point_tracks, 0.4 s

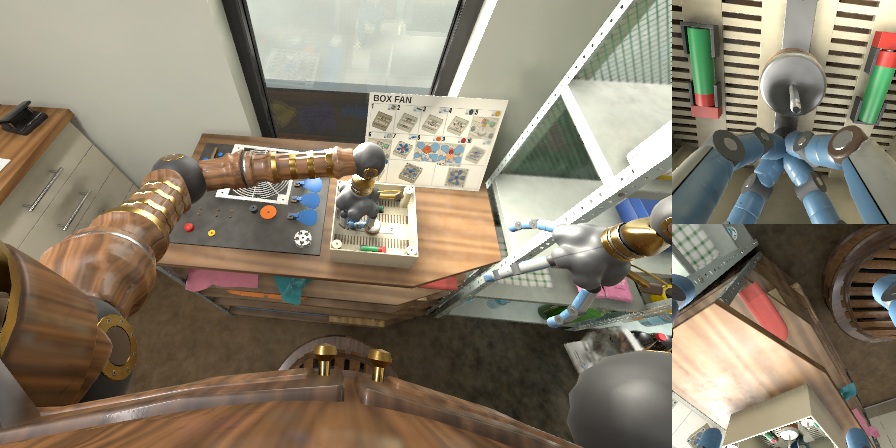R 449 107 637, -14 40 91, -98 8 -18, 195, tips 0 -110 179, 109 0 179, 0 109 179, -109 0 179. L 56 -8 896, -6 49 87, 71 63 -30, 7, tips 0 14 178, 10 0 177, 0 -13 178, -11 1 178. Base. Head 6 60. Camera 820, 0 -50 -87
0: (582.4, 254.4, 0.528)
1: (572.2, 265.2, 0.657)
2: (491.2, 275.7, 0.617)
3: (0.000, -0.110, 0.179)
4: (0.109, 0.000, 0.179)
5: (0.000, 0.109, 0.179)
6: (-0.109, 0.000, 0.179)
10: (357.6, 199.2, 0.792)
11: (355.7, 223.1, 0.892)
12: (349.5, 217.8, 0.900)
13: (0.000, 0.014, 0.178)
14: (0.010, 0.000, 0.177)
15: (0.000, -0.013, 0.178)
16: (-0.011, 0.001, 0.178)
base: (0.000, 0.000, 0.000)
head: (0.098, 1.050)

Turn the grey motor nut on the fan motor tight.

0: (582.1, 254.4, 0.529)
1: (572.1, 265.1, 0.657)
2: (491.1, 275.7, 0.618)
10: (357.6, 200.6, 0.796)
11: (352.8, 224.2, 0.896)
12: (352.3, 218.8, 0.906)
13: (0.000, 0.012, 0.177)
14: (0.008, 0.000, 0.176)
15: (0.001, -0.010, 0.176)
16: (-0.008, 0.000, 0.176)
head: (0.096, 1.050)
